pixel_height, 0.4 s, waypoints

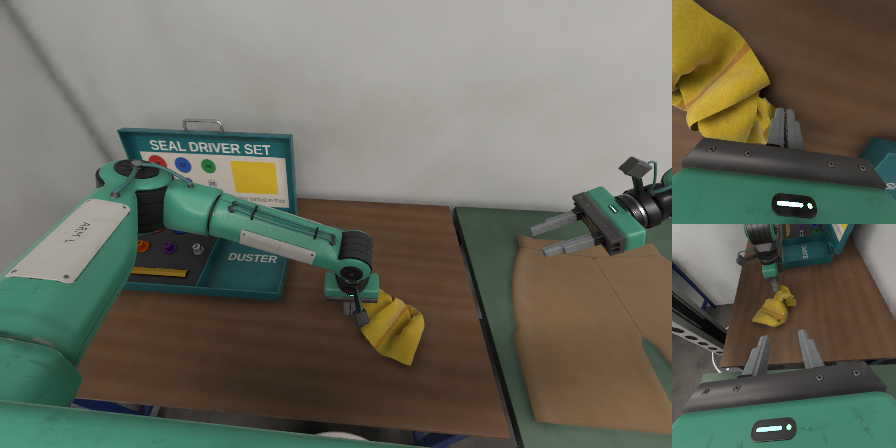R 391 422 348, -82 57 0, 0 0 100, 40. L 32 637 317, 0 100 0, -100 0 4, 2. Base. Head 5 47. Camera 681, 0 74 68, 100 0 0

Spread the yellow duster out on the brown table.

R543239260 L352286132500455500498 B500500500 E501500
